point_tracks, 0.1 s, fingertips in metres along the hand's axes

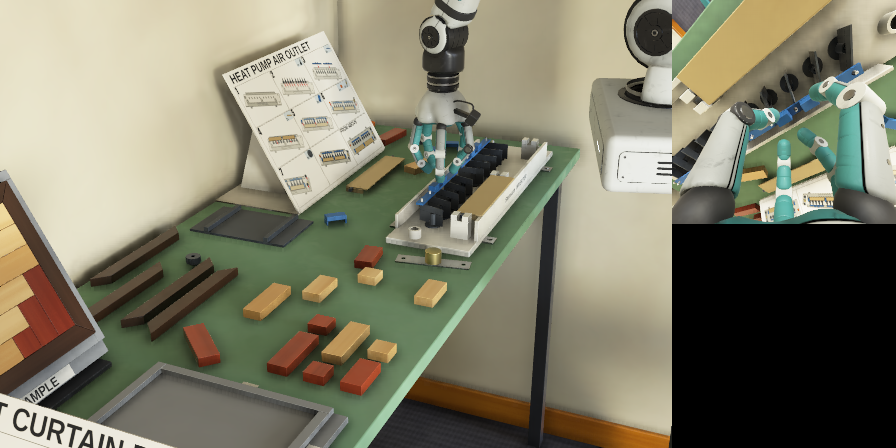R 202 -114 1762, 3 92 39, -90 -15 42, 32, tips 0 -22 147, 55 -18 146, 15 20 147, -15 20 147, -54 -18 147. Base. Camera 688, -3 -92 -40
0: (441.6, 103.0, 1.715)
1: (453.6, 165.4, 1.751)
2: (427.9, 162.1, 1.773)
3 thumb: (0.000, -0.022, 0.147)
4 index: (0.055, -0.018, 0.146)
5 middle: (0.015, 0.020, 0.147)
6 ring: (-0.015, 0.020, 0.147)
7 little: (-0.054, -0.018, 0.147)
base: (0.000, 0.000, 0.000)

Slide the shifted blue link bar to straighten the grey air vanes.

0: (442.0, 105.4, 1.716)
1: (453.9, 167.8, 1.753)
2: (428.4, 164.4, 1.774)
4 index: (0.055, -0.018, 0.147)
6 ring: (-0.014, 0.020, 0.147)
7 little: (-0.054, -0.018, 0.146)
